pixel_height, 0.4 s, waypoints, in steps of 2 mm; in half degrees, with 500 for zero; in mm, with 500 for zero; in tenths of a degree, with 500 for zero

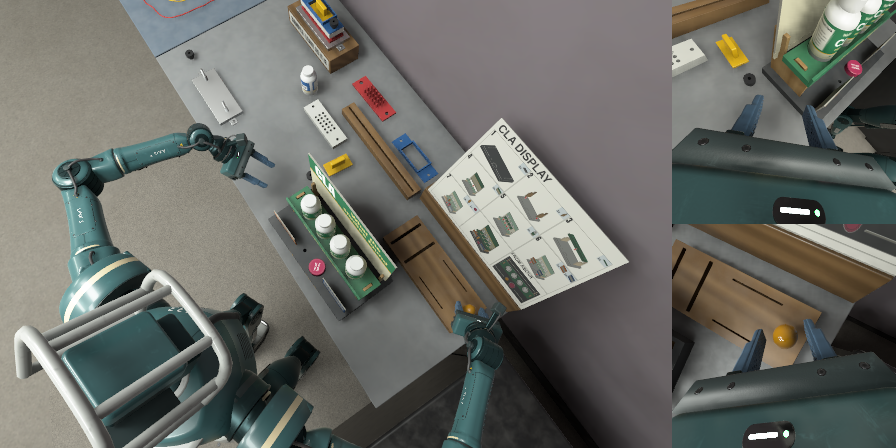R 359 1098 74, 15 84 52, 96 0 -29, 54. L -211 1044 454, 72 66 -22, -28 -1 -96, 56. Base. Camera 2005, -1 96 28, 100 1 0

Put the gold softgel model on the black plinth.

R469308453499499500460 L265173480 B500500500
